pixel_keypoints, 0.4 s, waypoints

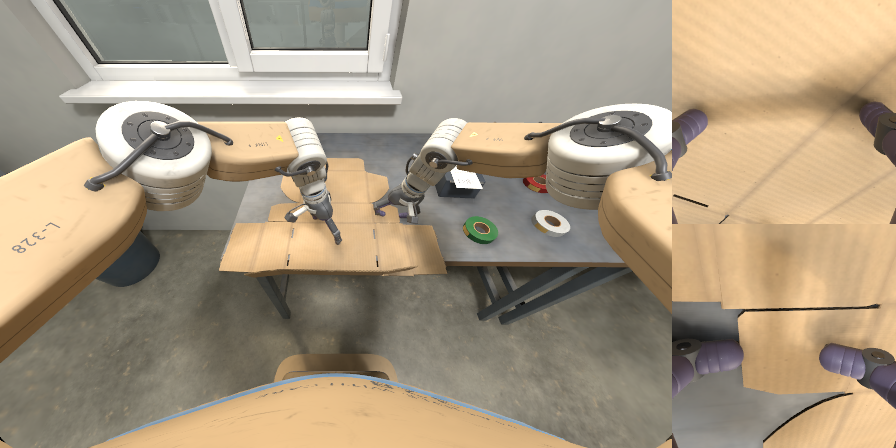R 170 -25 696, -15 43 89, -99 -8 -12, 42, tips 0 -31 130, 0 28 131. L -30 11 651, 13 54 83, -60 -63 50, 96, tips 0 56 146, 0 -57 147. Base. Head 0 52. Camera 538, 0 -62 -79

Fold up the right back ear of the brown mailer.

R580448478561482478547477467t500505501i500500499 L482473515480492507499526523t500499500i500513502 B500500500 E500499
